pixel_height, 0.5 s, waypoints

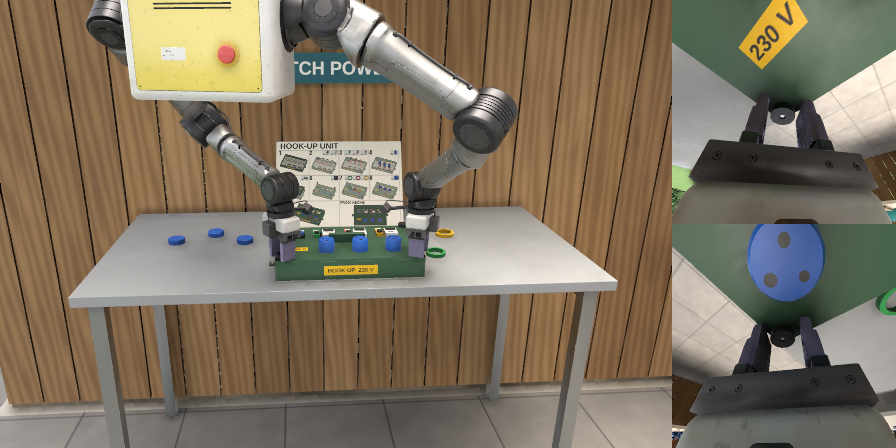R 217 535 1342, 0 100 0, 36 0 93, 38. L -137 536 1316, 0 100 0, 65 0 -76, 36. Base. Camera 614, 0 33 94, 100 0 0

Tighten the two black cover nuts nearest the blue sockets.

R417248077500476500501 L281252078500476500502 B500500500
